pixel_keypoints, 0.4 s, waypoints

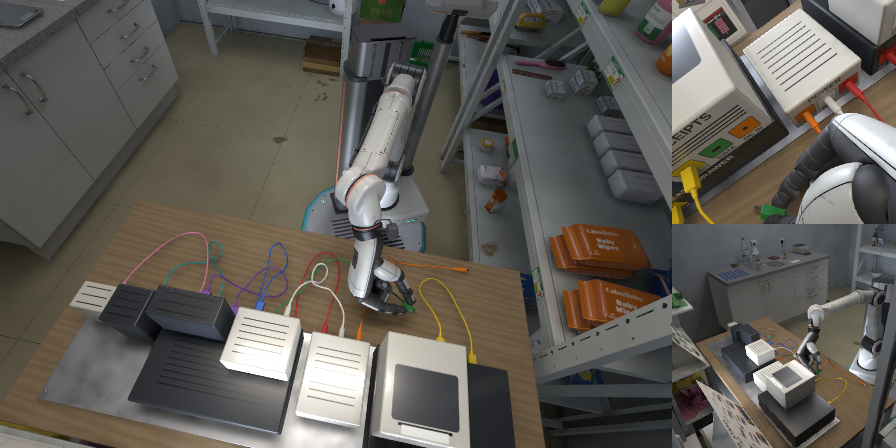R 157 185 768, 74 57 36, -65 75 15, 0, tips 21 52 176, 23 80 178, 9 64 89, -15 61 79, -31 60 72. Base. Camera 810, 5 -57 -82

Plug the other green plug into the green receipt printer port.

R525576510569611482564619489t502517495i503483494m500500500r500501500l501499501 B500500500
